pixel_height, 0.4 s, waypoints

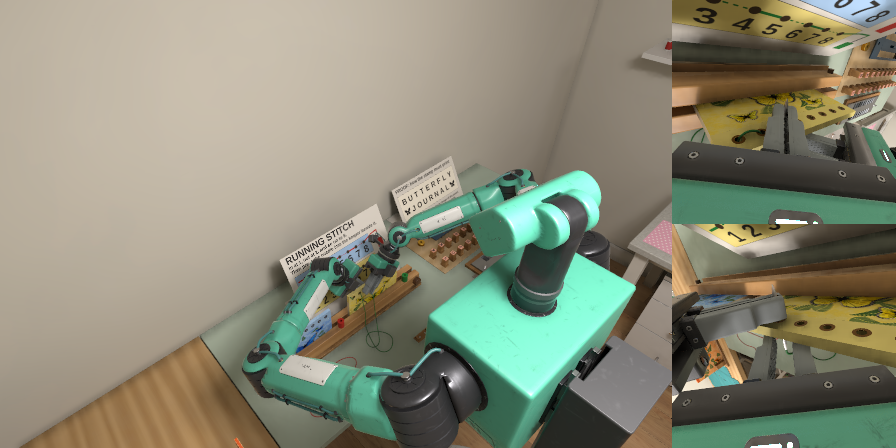R 51 1139 957, -47 79 -40, 61 62 50, 18. L 22 1139 981, 48 79 39, 60 -62 50, 2. Base. Camera 1279, -3 66 75, 100 5 0

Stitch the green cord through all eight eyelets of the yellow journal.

R369286148500500499500 L356281141500500500498 B500500500
